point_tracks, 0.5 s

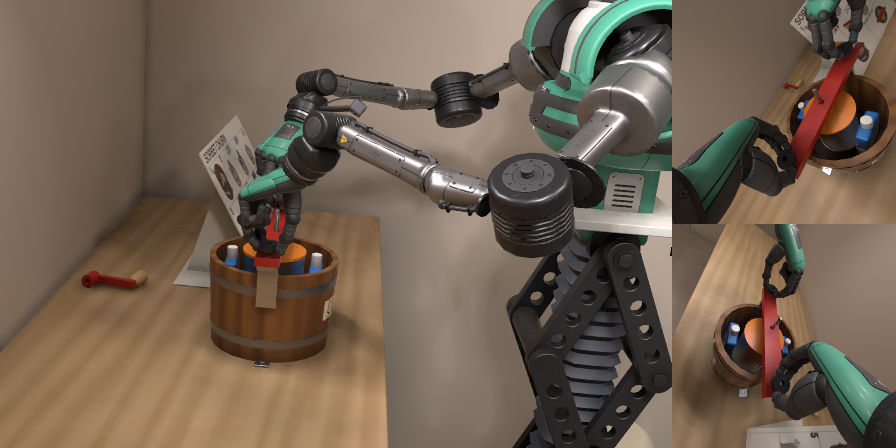R -92 -44 1605, -8 95 30, -51 22 -83, 24, tips 14 28 124, 24 67 125, 6 67 125, -9 40 60, -21 40 55. L -100 30 1370, -8 96 28, 82 22 -52, 24, tips 16 -29 123, 24 -67 125, 6 -68 125, -10 -40 60, -21 -40 55. Base. Camera 645, 8 -95 -29
0: (288.0, 132.3, 1.569)
1: (290.5, 195.9, 1.624)
2: (276.8, 200.7, 1.587)
3: (0.014, 0.028, 0.124)
4: (0.024, 0.067, 0.125)
5: (0.006, 0.067, 0.125)
6: (-0.009, 0.040, 0.060)
7: (-0.021, 0.040, 0.055)
10: (274.4, 165.9, 1.336)
11: (280.9, 246.0, 1.359)
12: (258.4, 239.3, 1.382)
13: (0.016, -0.029, 0.123)
14: (0.024, -0.067, 0.125)
15: (0.006, -0.068, 0.125)
16: (-0.010, -0.040, 0.060)
17: (-0.021, -0.040, 0.055)
base: (0.000, 0.000, 0.000)

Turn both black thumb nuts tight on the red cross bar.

0: (288.6, 131.9, 1.570)
1: (292.0, 198.7, 1.605)
2: (276.0, 197.4, 1.604)
3: (0.017, 0.044, 0.119)
4: (0.023, 0.058, 0.123)
5: (0.005, 0.060, 0.123)
6: (-0.010, 0.041, 0.056)
7: (-0.021, 0.041, 0.051)
10: (273.2, 165.1, 1.334)
11: (266.3, 244.5, 1.356)
12: (269.3, 238.8, 1.383)
13: (0.016, -0.044, 0.119)
14: (0.023, -0.057, 0.123)
15: (0.006, -0.060, 0.122)
16: (-0.010, -0.041, 0.057)
17: (-0.021, -0.041, 0.052)
